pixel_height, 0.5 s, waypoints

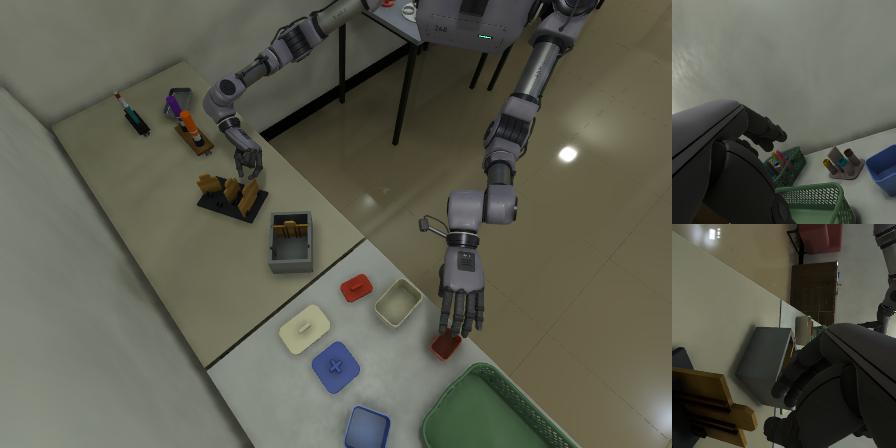R -290 854 645, -18 68 -71, 97 1 -23, 18, tips 15 31 124, 22 63 125, 5 63 125, -11 40 66, -27 37 59. L 220 728 188, -7 83 -56, 16 56 81, 96, tips 15 12 123, 26 -105 124, 5 -106 125, -16 -106 122, -40 -102 103. Base. Camera 996, -1 88 48, 100 1 0

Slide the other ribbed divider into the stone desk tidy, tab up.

R245185110500500500499t500501500i500500500m500498500r500499500l500500500 L444309269 B500500500
